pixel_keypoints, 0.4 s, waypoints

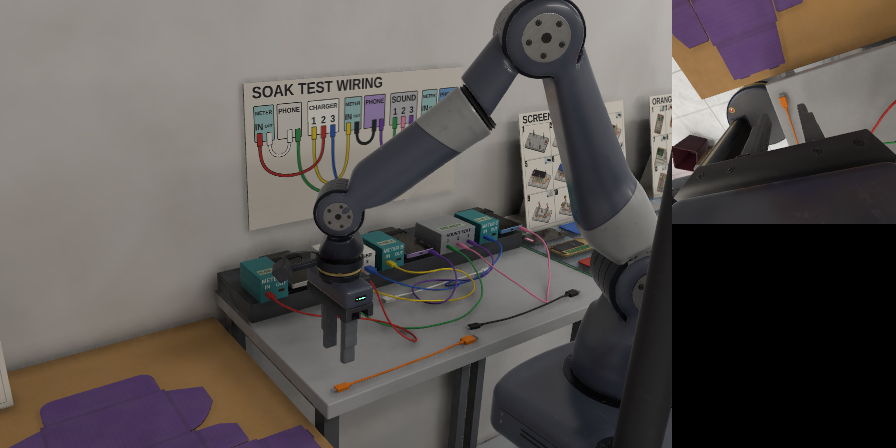R 4 186 961, -1 94 35, -53 -30 79, 40. Base. Camera 591, 1 -94 -35

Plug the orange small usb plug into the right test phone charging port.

R504592509510706517496688500 B500500500
